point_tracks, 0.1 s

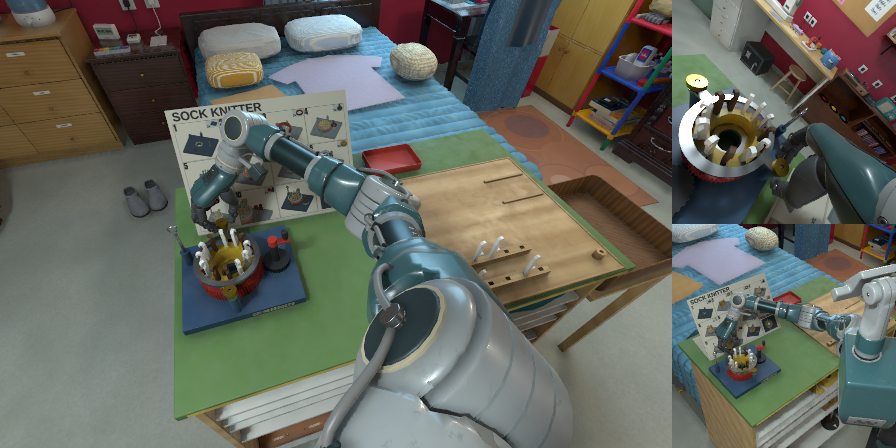R -258 -5 748, 0 67 74, -87 37 -33, 25, tips 16 26 124, 24 66 126, 7 67 125, -10 43 56, -22 42 51. Base. Head -60 48. Camera 648, 0 -67 -74
0: (205.0, 180.3, 0.659)
1: (230.5, 217.3, 0.756)
2: (210.8, 224.7, 0.741)
3: (0.016, 0.026, 0.124)
4: (0.024, 0.066, 0.126)
5: (0.007, 0.067, 0.125)
6: (-0.010, 0.043, 0.056)
7: (-0.022, 0.042, 0.051)
base: (0.000, 0.000, 0.000)
head: (-1.047, 0.833)

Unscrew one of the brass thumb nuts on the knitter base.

0: (204.9, 180.3, 0.657)
1: (231.1, 220.8, 0.747)
2: (209.5, 221.4, 0.746)
3: (0.015, 0.024, 0.124)
4: (0.024, 0.067, 0.125)
5: (0.007, 0.069, 0.125)
6: (-0.011, 0.043, 0.056)
7: (-0.021, 0.041, 0.051)
